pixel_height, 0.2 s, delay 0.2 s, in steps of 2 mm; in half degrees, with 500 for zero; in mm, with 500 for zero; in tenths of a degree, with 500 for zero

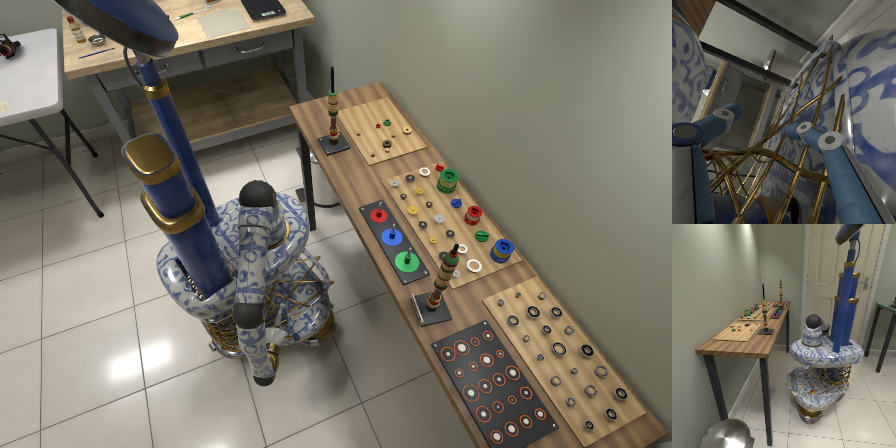R -217 1436 648, 16 12 98, -13 99 -10, 106, tips 0 -60 147, 9 5 147, -97 57 127. Base. Camera 1760, -1 81 59, 100 1 0

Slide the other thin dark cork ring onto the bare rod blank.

R280307163501496491499t500500500i500500499m500500500 B500500500
